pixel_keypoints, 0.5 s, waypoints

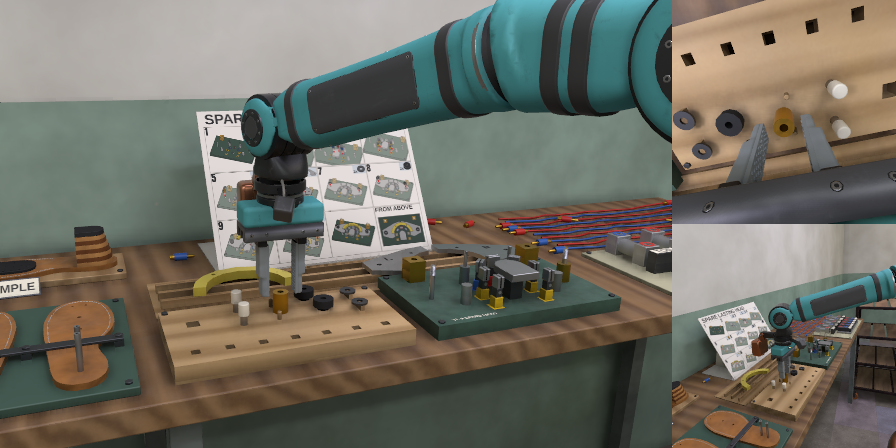R -78 86 919, -2 96 28, -93 8 -35, 36. Base. Camera 379, 2 -96 -28

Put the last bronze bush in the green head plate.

R444478504452599497437601510 B500499500
